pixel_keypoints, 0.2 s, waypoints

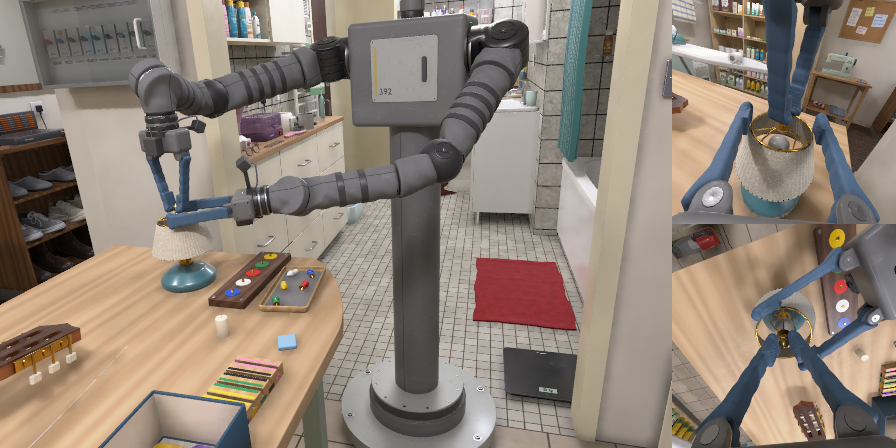R -343 -40 1022, 6 94 32, 91 8 -40, 14. L -336 -23 1029, -99 15 -4, -9 -32 94, 91. Camera 453, -6 -94 -32

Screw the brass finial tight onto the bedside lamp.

R330388500333470500349472500 L400471500350473497339494503
